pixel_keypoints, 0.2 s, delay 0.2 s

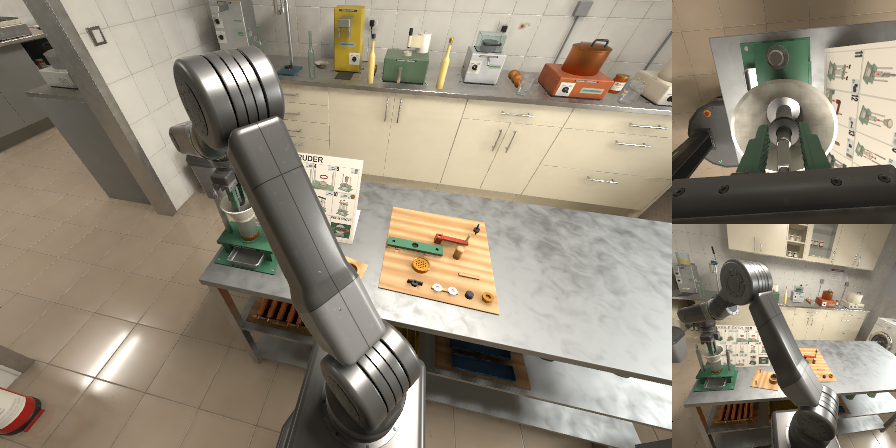R -291 -73 818, 0 71 71, 22 -69 69, 31. Base. Head 13 45. Camera 762, 0 -71 -71

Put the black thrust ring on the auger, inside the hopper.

R392411500398473494408453505 B500500500
